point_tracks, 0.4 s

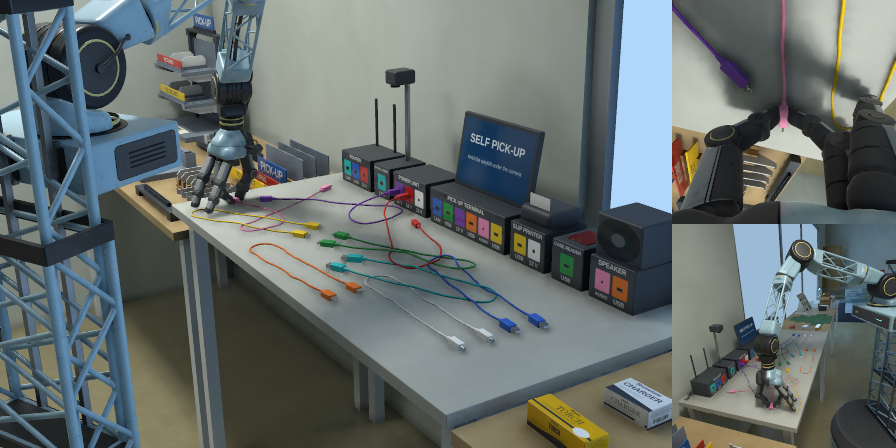R -259 -76 2301, -1 93 37, -70 26 -66, 9, tips 0 -18 175, 30 103 173, 0 14 178, -30 98 176. Base. Camera 705, -4 -94 -33
0: (231.5, 147.8, 2.256)
1: (237.4, 191.8, 2.310)
2: (228.6, 194.5, 2.291)
3: (0.000, -0.018, 0.175)
4: (0.030, 0.103, 0.173)
5: (0.000, 0.014, 0.178)
6: (-0.030, 0.098, 0.176)
base: (0.000, 0.000, 0.000)

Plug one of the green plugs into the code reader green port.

0: (231.5, 148.4, 2.256)
1: (238.0, 192.2, 2.312)
2: (227.8, 195.3, 2.290)
3: (0.000, -0.021, 0.175)
4: (0.030, 0.105, 0.172)
5: (0.000, 0.017, 0.177)
